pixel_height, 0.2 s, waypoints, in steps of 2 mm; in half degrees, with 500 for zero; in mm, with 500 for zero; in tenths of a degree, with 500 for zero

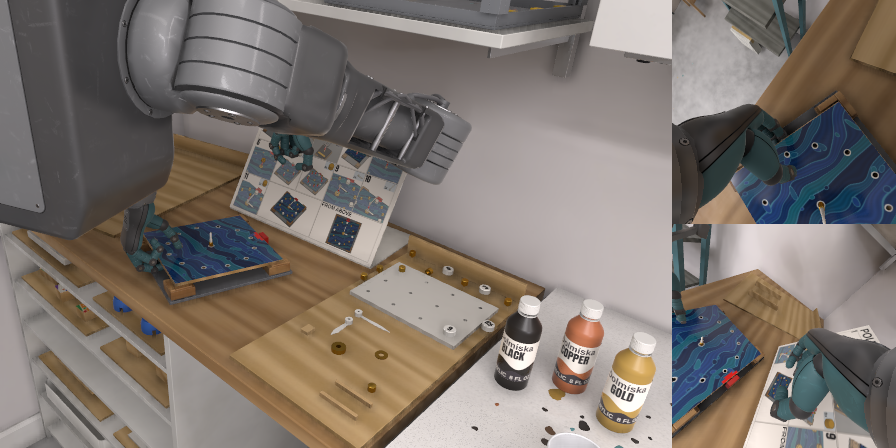R -66 447 1138, 0 100 0, -74 0 67, 19, tips 16 23 106, 17 71 108, 6 44 74, -10 41 66. L -295 582 994, 59 73 35, 63 -69 37, 32, tips 15 -25 124, 23 -69 126, 7 -74 125, -10 -40 66. Base. Camera 1522, 3 45 89, 100 -6 0

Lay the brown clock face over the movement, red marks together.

R290168537500500500501t500500500i500500500m500500500r500500500 L166253469500500499503t500500500i501502499m500492501r500499499 B500500500
